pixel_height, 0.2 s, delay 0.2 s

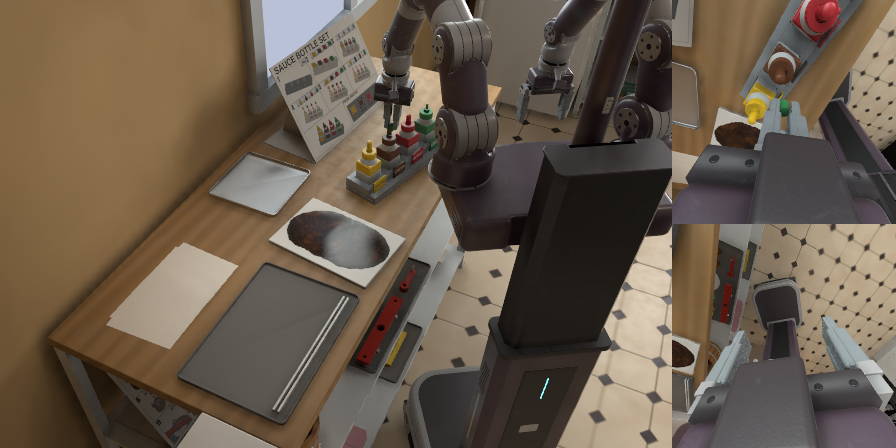R 516 903 1376, 0 100 0, 99 0 12, 94. L 151 970 1435, -1 100 -1, 95 0 -30, 12. Base. Camera 1165, 0 68 73, 100 0 0

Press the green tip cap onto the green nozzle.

R540114262 L413099203501500499488 B500500500
